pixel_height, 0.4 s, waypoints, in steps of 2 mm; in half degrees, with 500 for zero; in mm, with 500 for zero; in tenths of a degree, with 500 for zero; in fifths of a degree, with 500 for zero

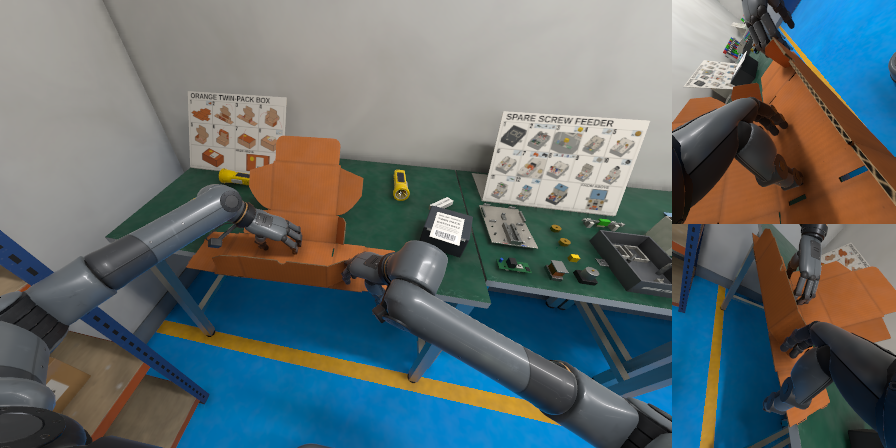R 67 516 330, 8 99 9, -68 -1 73, 75, tips 17 0 124, 28 92 125, 6 92 124, -17 92 121. L -160 535 480, 5 97 25, -100 4 6, 70, tips 16 -3 123, 27 -89 124, 6 -89 124, -16 -90 121. Base. Head 9 43. Camera 1355, 0 68 73, 100 0 0

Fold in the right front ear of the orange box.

R354274419498495501500t500500500i500499500m500501500r500501500 L279250403499500501497t501497500i500499500m500500500r500500500 B500500500 E501500
